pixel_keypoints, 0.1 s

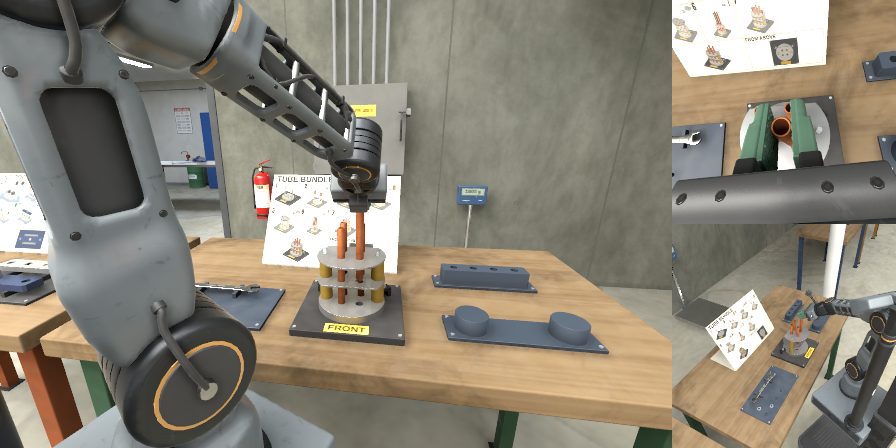R 49 -49 612, 10 29 95, 99 1 -11, 15. Base. Camera 392, -1 -96 -28

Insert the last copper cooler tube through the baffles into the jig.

R521443512518478509528478511 B500500500
